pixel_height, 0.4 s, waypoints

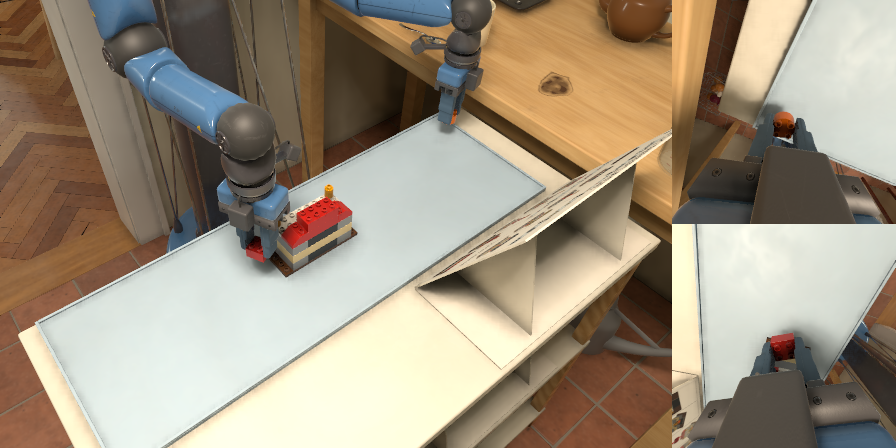R -104 711 604, 0 100 -1, -91 1 42, 30. L 257 741 997, 0 100 0, -56 0 -83, 30. Base. Camera 804, 2 74 67, 100 -3 0

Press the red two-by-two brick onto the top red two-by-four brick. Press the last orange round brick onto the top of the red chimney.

R286205149501526500471 L449110067500500500471 B500500500
